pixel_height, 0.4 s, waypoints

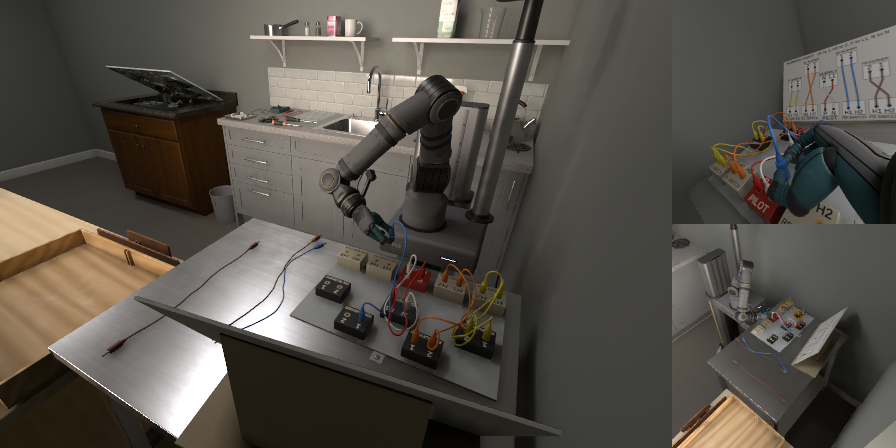R 143 409 664, 84 50 -19, -22 0 -98, 1, tips 15 29 89, 15 47 91, 5 38 53. Base. Camera 621, 1 49 87, 100 -1 0

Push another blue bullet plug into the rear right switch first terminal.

R392253171500500500499t502513494i503487491m500500500 B500500500
